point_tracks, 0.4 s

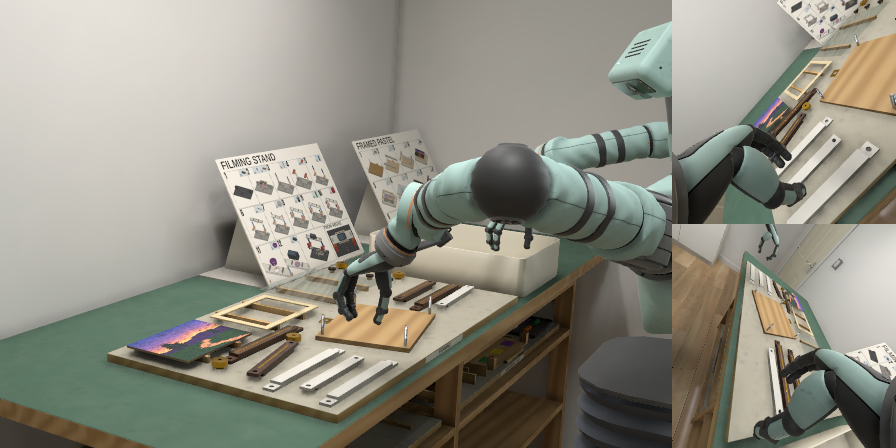R 360 42 1962, -4 98 20, -94 3 -35, 60, tips 13 3 105, 17 76 106, 4 76 105. L 44 140 1470, -4 98 21, 86 14 -49, 31, tips 13 -17 104, 18 -61 105, 3 -61 105. Base. Camera 560, 4 -98 -20
0: (514.9, 185.8, 1.938)
1: (527.3, 242.8, 1.976)
2: (493.2, 244.3, 1.948)
3: (0.013, 0.003, 0.105)
4: (0.017, 0.076, 0.106)
5: (0.004, 0.076, 0.105)
10: (366.9, 237.7, 1.446)
11: (378.1, 316.8, 1.458)
12: (349.2, 310.8, 1.483)
13: (0.013, -0.017, 0.104)
14: (0.018, -0.061, 0.105)
15: (0.003, -0.061, 0.105)
base: (0.000, 0.000, 0.000)

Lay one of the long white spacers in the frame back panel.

0: (515.4, 185.6, 1.938)
1: (527.8, 242.6, 1.976)
2: (493.7, 244.1, 1.948)
4: (0.017, 0.075, 0.105)
10: (366.2, 256.5, 1.449)
11: (377.4, 335.4, 1.461)
12: (348.2, 328.9, 1.486)
15: (0.003, -0.061, 0.106)
